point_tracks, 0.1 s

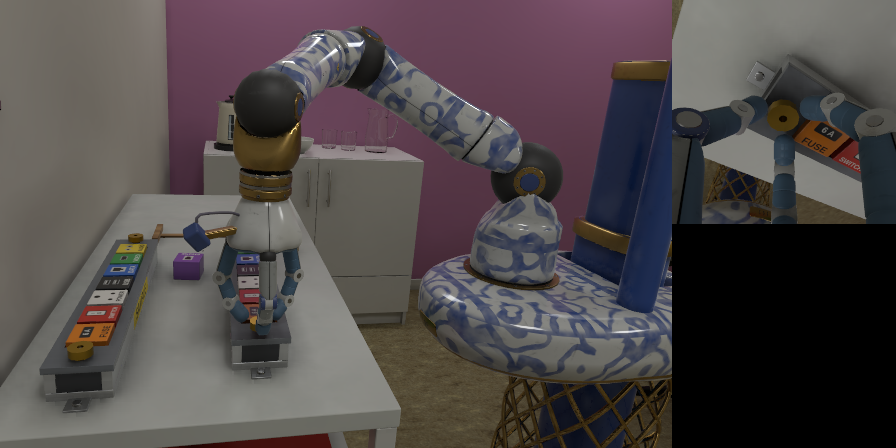R -92 110 638, -8 96 28, -26 -29 92, 30, tips 0 -23 147, 20 11 146, -20 12 146. Base. Camera 1214, 6 -96 -28
0: (263.3, 218.9, 0.604)
1: (262.2, 322.5, 0.615)
2: (256.9, 304.0, 0.661)
3: (0.000, -0.023, 0.147)
4: (0.020, 0.011, 0.146)
5: (-0.020, 0.012, 0.146)
base: (0.000, 0.000, 0.000)

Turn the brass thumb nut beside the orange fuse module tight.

0: (262.7, 219.5, 0.604)
1: (272.4, 321.2, 0.621)
2: (246.8, 306.4, 0.654)
5: (-0.020, 0.011, 0.146)
